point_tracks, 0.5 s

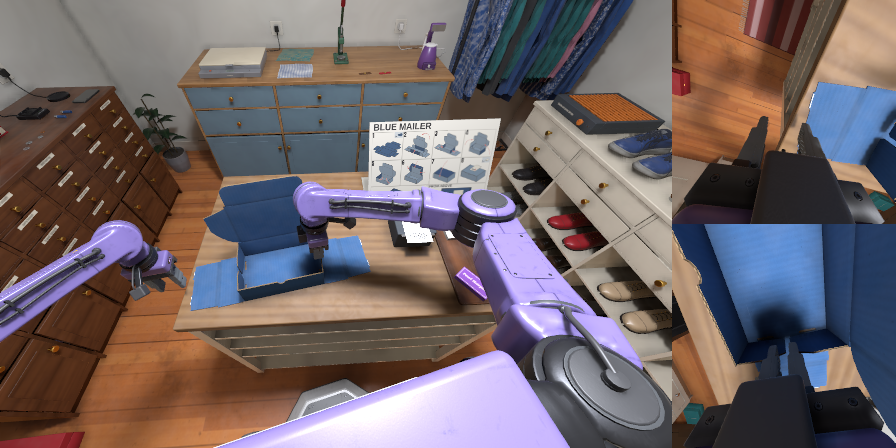R -52 78 710, 0 62 79, -22 -77 60, 15. L -449 163 676, 0 61 79, 97 -18 13, 44. Base. Head -16 52. Camera 1537, 0 -62 -79
0: (314.1, 224.8, 0.615)
1: (318.0, 255.5, 0.699)
2: (315.8, 245.3, 0.720)
10: (143.6, 261.0, 0.581)
11: (183.0, 280.1, 0.680)
12: (158.1, 285.1, 0.672)
base: (0.000, 0.000, 0.000)
head: (-0.274, 0.907)

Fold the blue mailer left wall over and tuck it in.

0: (314.5, 226.5, 0.622)
1: (318.2, 256.7, 0.707)
2: (316.0, 246.6, 0.727)
10: (152.6, 267.4, 0.609)
11: (189.1, 284.9, 0.708)
12: (165.1, 289.7, 0.700)
